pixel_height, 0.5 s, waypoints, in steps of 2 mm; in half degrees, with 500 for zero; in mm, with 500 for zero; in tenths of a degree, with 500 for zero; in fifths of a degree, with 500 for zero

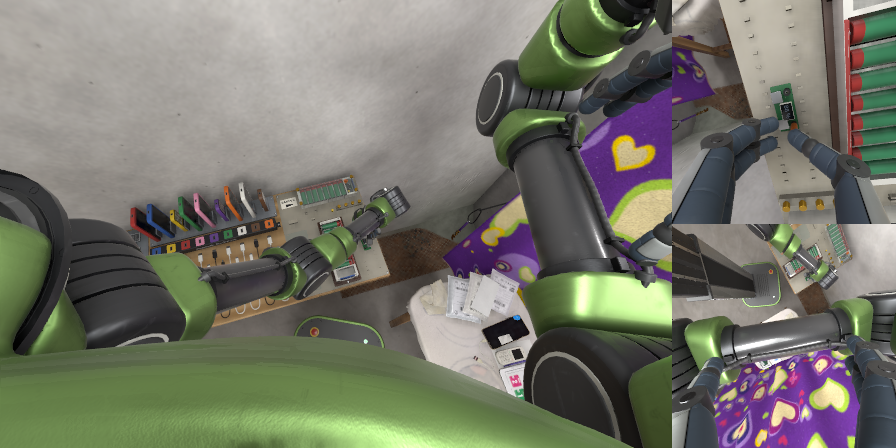R 244 192 140, 0 100 0, 17 0 99, 126, tips 0 -75 146, 12 74 147, -12 74 147. L 104 919 376, 6 100 0, -100 6 1, 9, tips 0 13 144, 12 -14 147, -12 -14 146. Base. Head 10 66. Camera 1814, 0 91 41, 100 0 0

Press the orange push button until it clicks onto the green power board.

R627162811500500500500 L363235439499500499515t500515506i500500500m500501500 B500500500 E500500
